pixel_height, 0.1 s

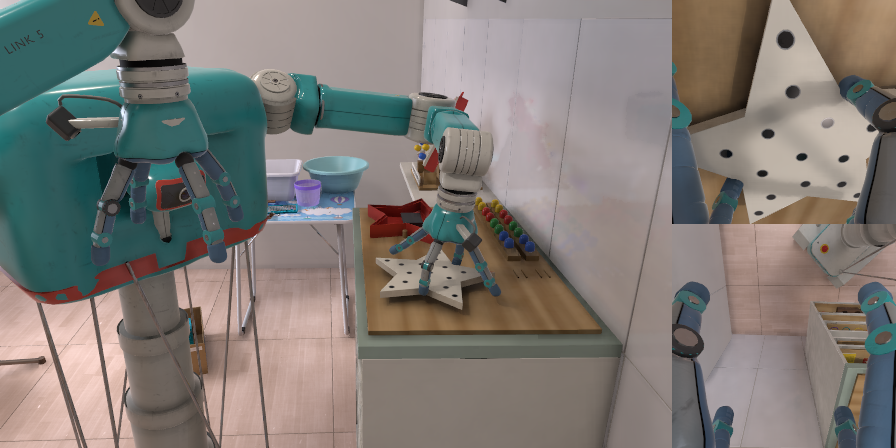R -161 189 487, 0 100 0, 69 0 72, 126, tips 0 -73 123, 72 0 123, 0 72 123, -72 0 123. L 168 400 807, -10 99 8, -60 0 -80, 102, tips 0 58 123, 94 0 110, 0 -58 123, -93 0 111. Base. Camera 436, -1 36 93, 100 2 0

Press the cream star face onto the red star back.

R173229247 L440272039500500500483t500476500i495500504m500537497r505500504 B500500500
